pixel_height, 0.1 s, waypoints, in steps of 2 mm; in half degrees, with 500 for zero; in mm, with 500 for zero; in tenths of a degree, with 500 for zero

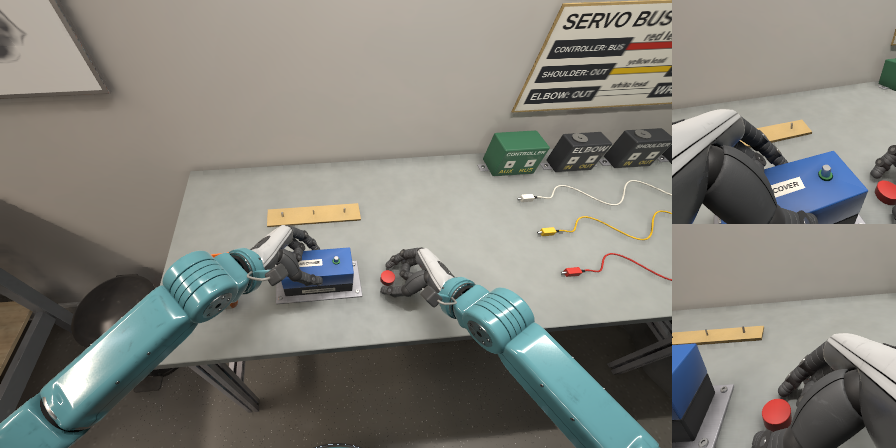R 104 560 312, -69 71 17, 25 0 97, 26, tips 15 18 124, 15 75 125, 6 43 74. L -37 504 308, 66 75 6, 8 1 -100, 33, tips 15 -13 124, 15 -77 125, 6 -44 63. Base. Camera 1334, 0 79 62, 100 0 0

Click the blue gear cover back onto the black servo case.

R388275387500500500492t500506500i500495500m500500500 L314261416500501500501t500501500i500499500m500500500 B500500500
